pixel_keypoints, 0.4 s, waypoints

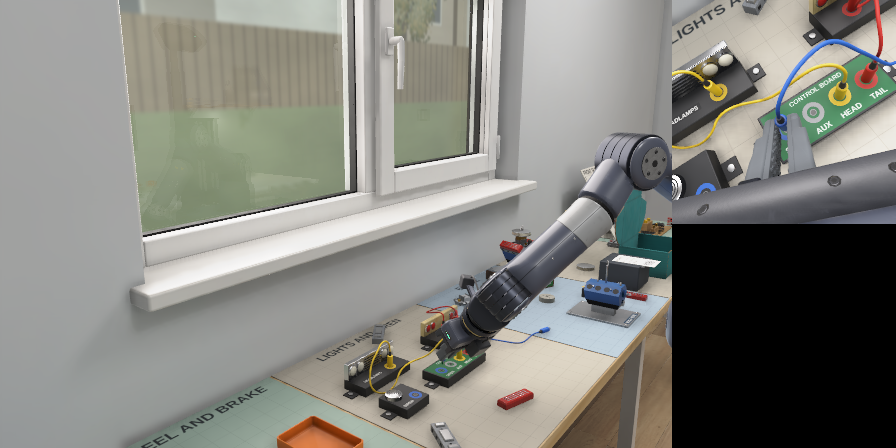R 221 259 1124, -30 61 74, 87 -15 47, 10. Base. Camera 1327, -2 -98 -22

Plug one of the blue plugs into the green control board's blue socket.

R637648500605692502612688498 B500500500
